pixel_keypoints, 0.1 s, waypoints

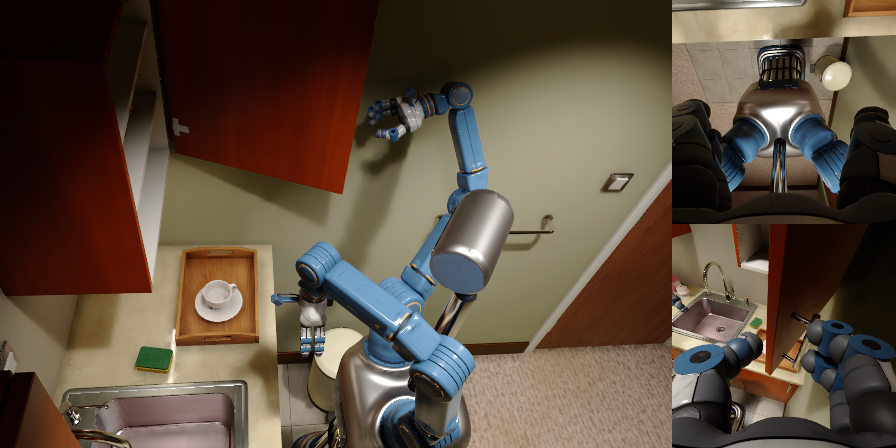R 111 -258 1409, -93 36 -5, -33 -78 53, 34, tips 0 -29 116, 15 28 117, -16 28 117. L -62 224 1250, -13 66 74, -14 -75 65, 115, tips 0 72 116, 15 -71 117, -15 -71 117. Camera 1532, 13 -66 -74

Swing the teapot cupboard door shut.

R574314499535350501528325504t500500500i500501500m500500501 L477599500
